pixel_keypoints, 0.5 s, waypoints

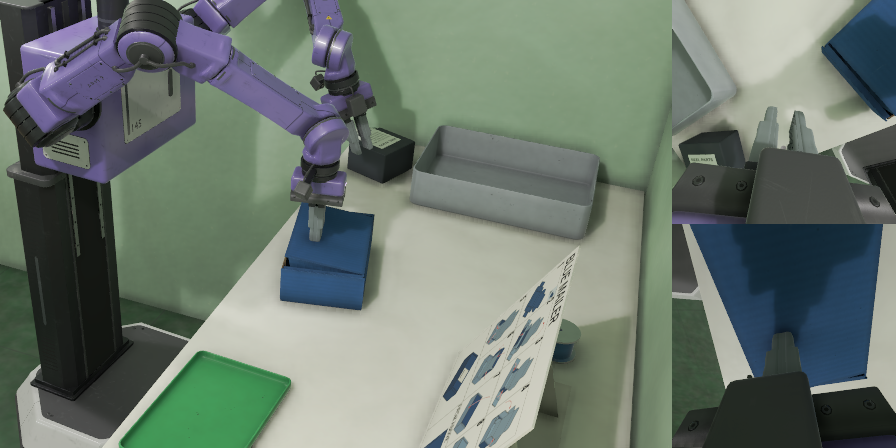R -37 16 1567, -6 86 51, 99 12 -8, 0. L 51 -161 1714, 28 85 45, -85 43 -29, 16. Base. Camera 1670, 7 -86 -51

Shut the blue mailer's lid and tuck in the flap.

R483434503474518503484520503 L508301500516386500531376500 B500500500
